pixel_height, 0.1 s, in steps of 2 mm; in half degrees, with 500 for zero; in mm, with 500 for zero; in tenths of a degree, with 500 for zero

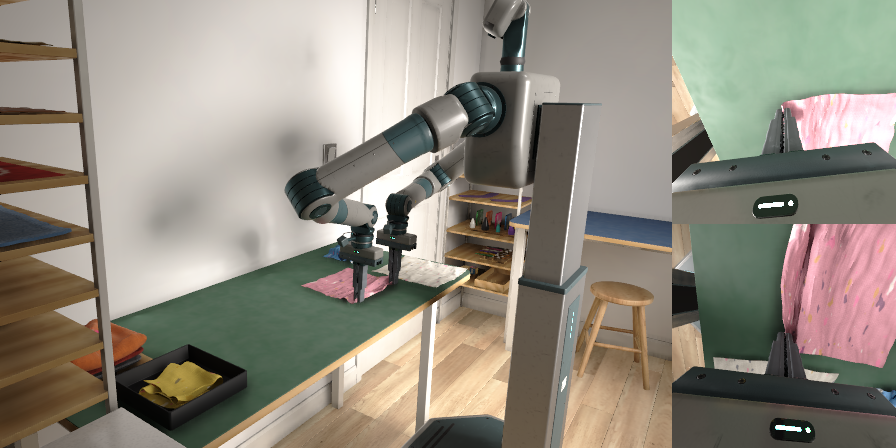R 207 597 1669, -2 100 1, -81 -2 59, 2. L 83 598 1508, -2 100 1, -80 -2 60, 3. Base. Camera 1396, 1 24 97, 100 -2 0

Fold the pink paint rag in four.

R389271411498500498503 L354287411498500497501 B500500500
